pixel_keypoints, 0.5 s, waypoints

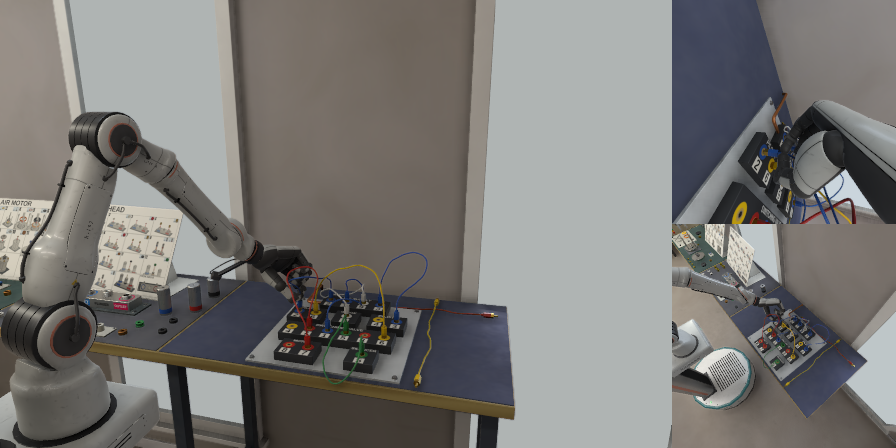R -94 211 1385, 64 77 3, 27 -26 93, 0, tips 24 55 155, 26 76 158, 9 61 105, -14 57 94, -30 56 84. Base. Camera 1477, -2 -97 -26

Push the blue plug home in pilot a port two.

R438570500464620500466616500t504526485i506476483m500500496r500500496l500500496 B500500500
